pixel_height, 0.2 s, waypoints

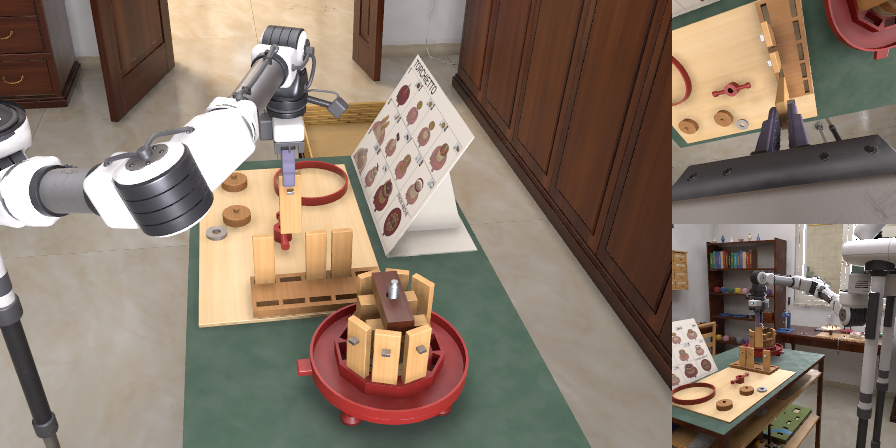R -70 606 1037, 1 100 0, 13 0 -99, 11. Base. Camera 858, 1 56 83, 100 -2 0

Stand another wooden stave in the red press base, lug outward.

R293171280500525500489 B500500500
